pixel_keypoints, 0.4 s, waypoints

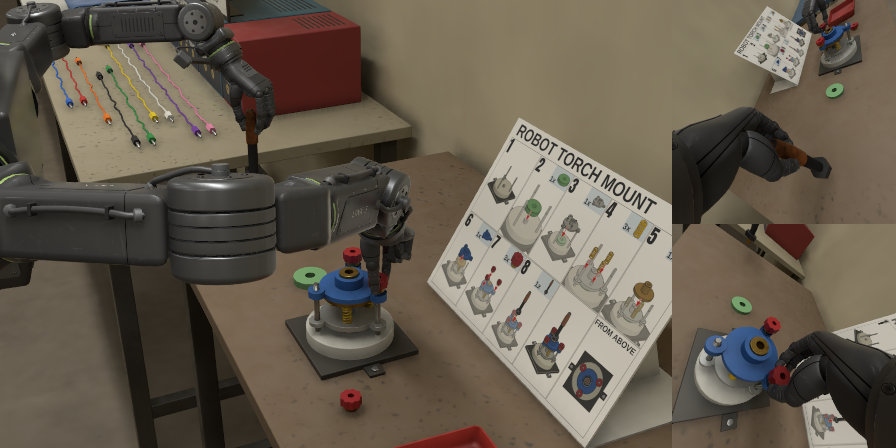R 58 76 1147, 3 90 44, 22 -44 87, 21, tips 14 22 104, 20 55 105, 5 55 105, -8 35 47, -18 35 43. L -150 -175 1493, 2 89 46, -90 -18 39, 15, tips 13 -24 104, 18 -53 106, 4 -50 105, -10 -45 102, -23 -46 92. Base. Camera 715, -2 -89 -46

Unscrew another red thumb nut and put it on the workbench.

R541461498542585505540571494t499516496i499492498m500492497r500499501l500500500 L411255500412351498421354502t502485495i499514495m500502499r500500500l500500500 B500500500
